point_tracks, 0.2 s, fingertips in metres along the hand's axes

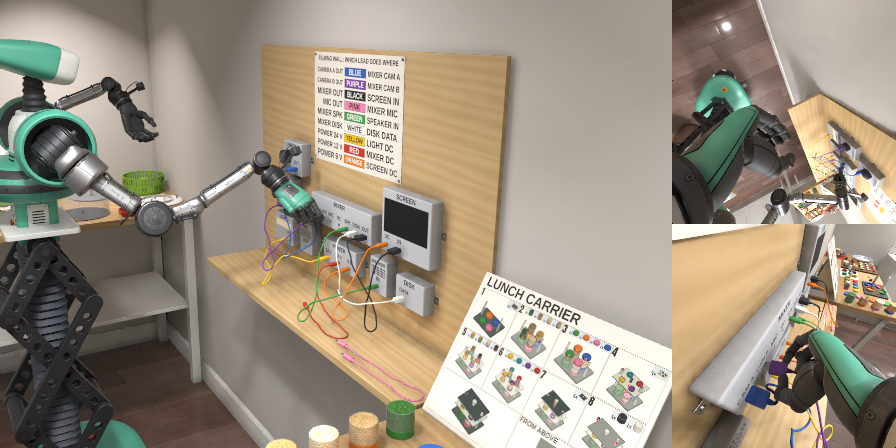R -59 -6 1900, 40 75 52, 57 24 -79, 8, tips 15 31 107, 19 61 110, 6 45 62, -10 44 56, -23 42 51. L -619 -321 2300, 78 36 -51, 6 -85 -52, 20, tips 15 -29 124, 21 -64 125, 4 -65 125, -12 -65 122, -28 -67 109. Base. Camera 737, 1 -96 -28
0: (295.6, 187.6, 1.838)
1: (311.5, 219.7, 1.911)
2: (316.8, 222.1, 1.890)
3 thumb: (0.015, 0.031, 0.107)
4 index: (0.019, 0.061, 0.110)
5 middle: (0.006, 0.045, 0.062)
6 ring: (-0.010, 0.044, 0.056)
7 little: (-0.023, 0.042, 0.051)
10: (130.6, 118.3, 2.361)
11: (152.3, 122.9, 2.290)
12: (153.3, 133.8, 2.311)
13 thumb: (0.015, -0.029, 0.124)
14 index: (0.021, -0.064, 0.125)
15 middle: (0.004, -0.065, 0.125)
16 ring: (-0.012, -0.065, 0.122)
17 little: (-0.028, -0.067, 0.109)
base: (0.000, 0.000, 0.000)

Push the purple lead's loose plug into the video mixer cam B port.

0: (296.5, 187.7, 1.840)
1: (313.2, 220.1, 1.910)
2: (317.0, 221.8, 1.894)
3 thumb: (0.021, 0.057, 0.091)
4 index: (0.023, 0.036, 0.091)
7 little: (-0.022, 0.042, 0.051)
10: (130.8, 118.4, 2.361)
11: (152.5, 122.9, 2.290)
12: (153.4, 133.9, 2.311)
